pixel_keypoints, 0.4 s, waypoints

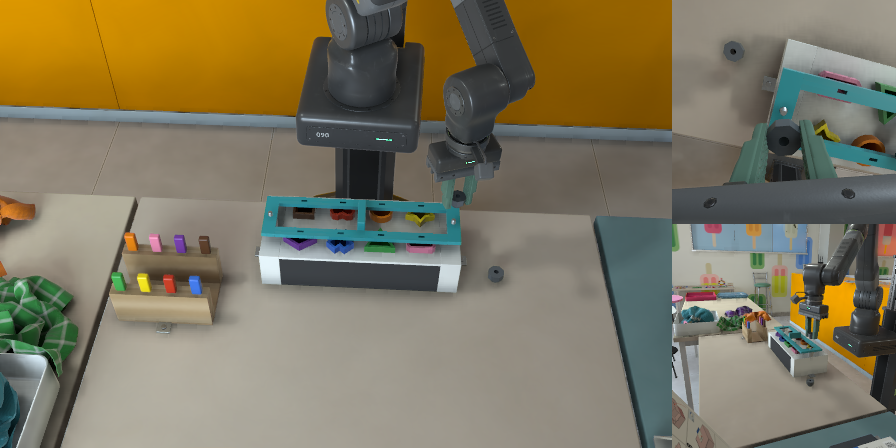R 208 -44 1333, 0 67 74, -96 20 -18, 26. Base. Camera 1125, 0 -67 -74

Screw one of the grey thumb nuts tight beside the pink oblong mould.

R626404518628476517607483517 B500500500
